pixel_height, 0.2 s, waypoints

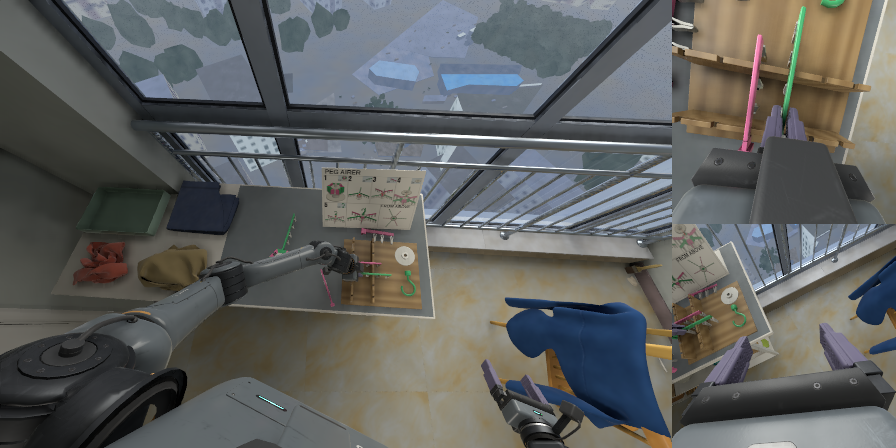R 451 700 -136, 21 73 64, 94 3 -35, 94. L 94 933 175, 40 92 -2, -6 0 -100, 11. Base. Head 22 67. Camera 1007, 0 92 39, 100 0 0

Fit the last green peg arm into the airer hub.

L358272079500500500489 B500500500
